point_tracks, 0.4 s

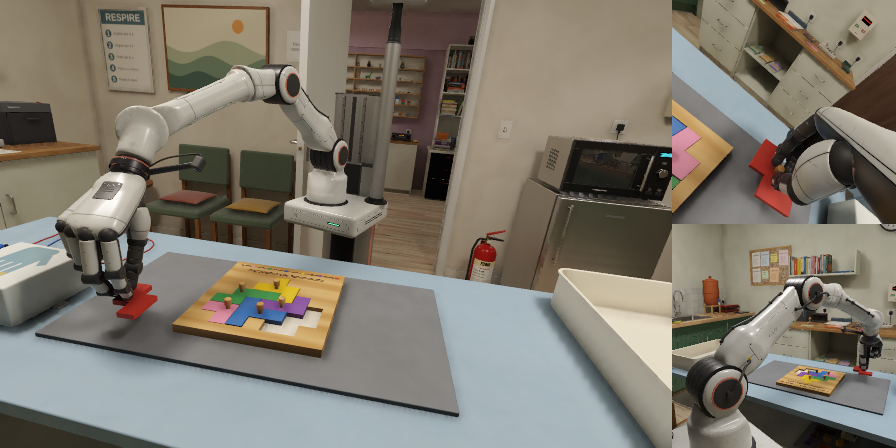R -373 107 599, -7 95 31, -7 31 -95, 3, tips 21 55 176, 34 82 178, 9 77 177, -14 58 87, -31 57 79. Base. Camera 404, 7 -94 -32
0: (115.1, 218.8, 0.561)
1: (128.7, 280.2, 0.610)
2: (120.0, 286.5, 0.588)
3: (0.021, 0.055, 0.176)
4: (0.034, 0.082, 0.178)
5: (0.009, 0.077, 0.177)
6: (-0.014, 0.058, 0.087)
7: (-0.031, 0.057, 0.079)
base: (0.000, 0.000, 0.000)

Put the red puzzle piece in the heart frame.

0: (143.5, 214.9, 0.563)
1: (155.7, 277.4, 0.609)
2: (146.5, 282.3, 0.590)
3: (0.022, 0.058, 0.175)
4: (0.034, 0.080, 0.177)
6: (-0.014, 0.059, 0.087)
7: (-0.030, 0.056, 0.079)
